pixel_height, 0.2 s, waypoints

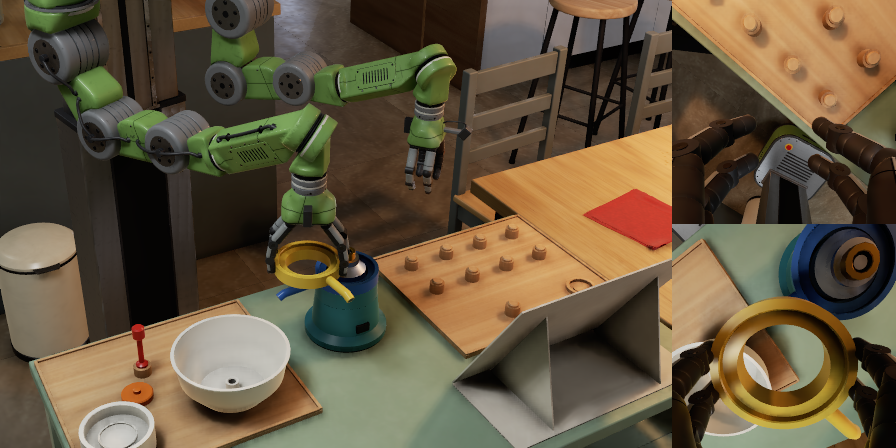R -32 929 1369, -1 100 0, 100 1 -2, 108, tips 19 -62 148, 18 62 148, -18 61 149, -18 -62 148. L 204 962 1733, 0 100 0, -34 0 -94, 46, tips 18 31 147, 18 -31 147, -18 -30 146, -18 30 146. Base. Camera 1144, 1 53 85, 100 -2 0

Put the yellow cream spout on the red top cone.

R329244223500500499485t500514502i500474502m500476502r500527502 L423178182500500500499t500500500i500500500m500500500r500500500 B500500500
